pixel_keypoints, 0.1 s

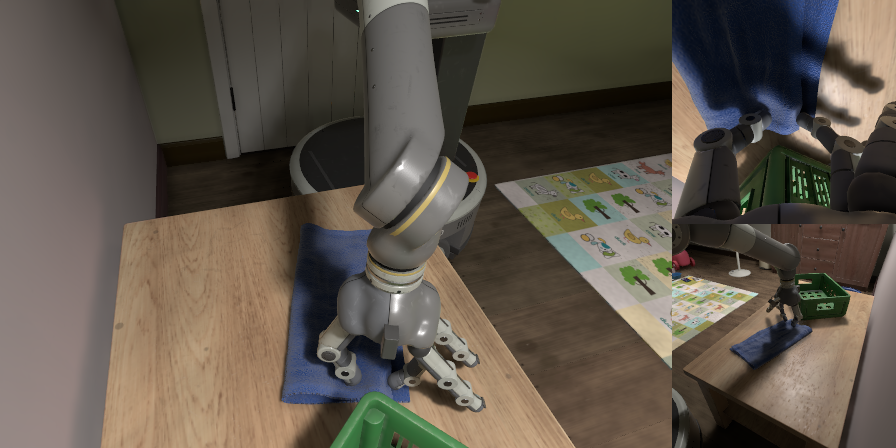R 51 194 539, -5 81 59, 100 9 -4, 33, tips 0 -29 176, 30 125 157, 0 27 178, -30 121 160. Camera 534, 3 -74 -67

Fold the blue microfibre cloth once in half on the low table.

R546628500518719500551725501t500505500i500500500m500496500r500504496
